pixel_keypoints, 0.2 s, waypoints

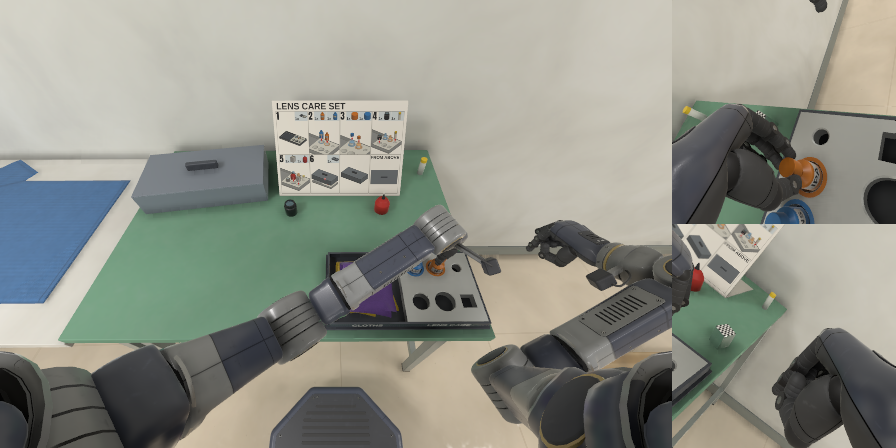R 467 58 619, -15 35 92, -19 -93 32, 0, tips 22 44 81, 17 48 125, 6 43 75, -10 40 66, -22 38 60. L 272 84 663, 0 62 79, -71 56 -44, 14, tips 15 -30 125, 21 -60 126, 4 -57 126, -12 -53 122, -28 -55 110. Base. Head 0 52. Camera 1498, 0 -62 -78

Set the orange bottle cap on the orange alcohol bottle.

Rt500500500i500500500m500500501r500500501l500500501 L622506504602552508606544499t501491498i499507498m501503499r500500500l500500500 B500500500 E500499
